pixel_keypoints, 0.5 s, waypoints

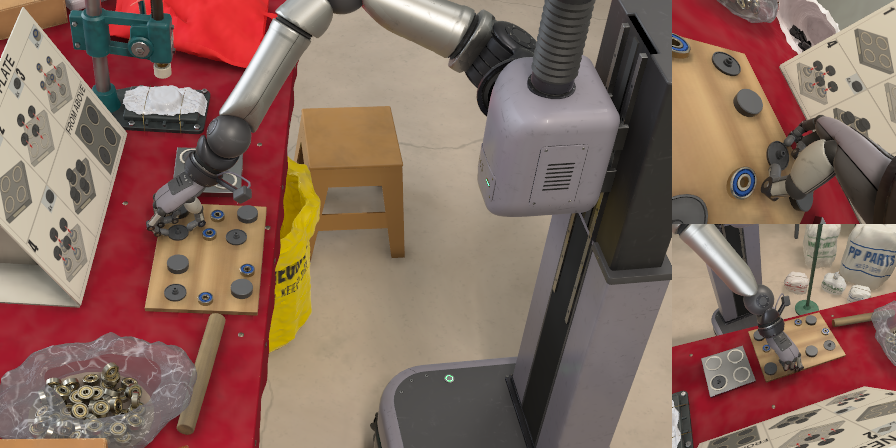R -263 15 1855, -4 72 69, -94 21 -27, 18, tips 13 17 90, 14 59 91, 5 36 60, -8 34 53. Base. Camera 1322, 4 -72 -70

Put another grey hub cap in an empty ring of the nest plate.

R337430499349509498334513500t500505499i501492497m500500495r500501495 B500500500
